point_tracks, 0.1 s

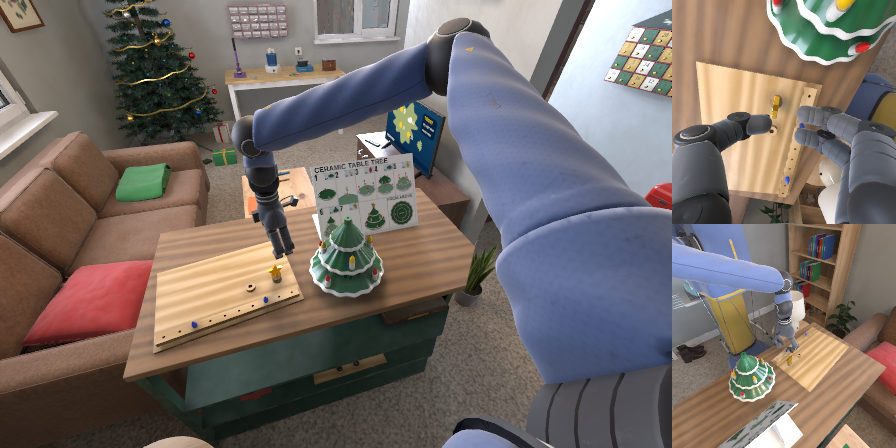R -178 71 861, 2 77 64, 51 54 -67, 28, tips 0 -26 159, 15 24 160, -15 24 160. Camera 785, 0 -76 -65
0: (270.5, 215.4, 0.785)
1: (274.2, 241.5, 0.877)
2: (280.0, 250.9, 0.845)
3: (0.000, -0.026, 0.159)
4: (0.015, 0.024, 0.160)
5: (-0.015, 0.024, 0.160)

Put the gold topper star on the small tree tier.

0: (264.6, 226.6, 0.805)
1: (269.0, 250.6, 0.899)
2: (273.0, 260.5, 0.866)
5: (-0.015, 0.025, 0.160)
